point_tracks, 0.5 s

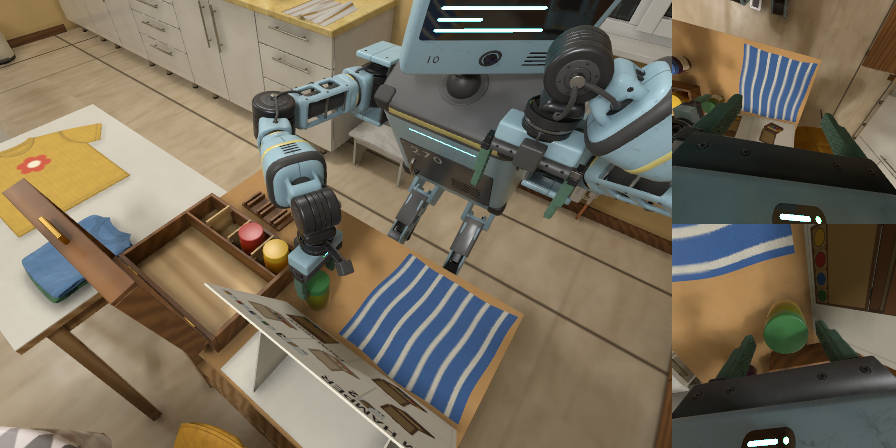R -41 117 800, -3 67 74, -61 58 -54, 84. L 284 -51 601, -2 66 75, 79 47 -40, 110. Base. Camera 757, 2 -67 -75
0: (315.1, 242.4, 0.710)
1: (330.5, 262.3, 0.828)
2: (299.6, 294.3, 0.772)
10: (544.3, 127.5, 0.512)
11: (553.2, 209.8, 0.575)
12: (474.0, 174.6, 0.627)
base: (0.000, 0.000, 0.000)

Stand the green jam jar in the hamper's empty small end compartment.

0: (315.1, 246.4, 0.719)
1: (324.7, 271.4, 0.826)
2: (305.9, 291.0, 0.791)
10: (544.3, 127.5, 0.512)
11: (553.3, 209.8, 0.575)
12: (474.0, 174.5, 0.627)
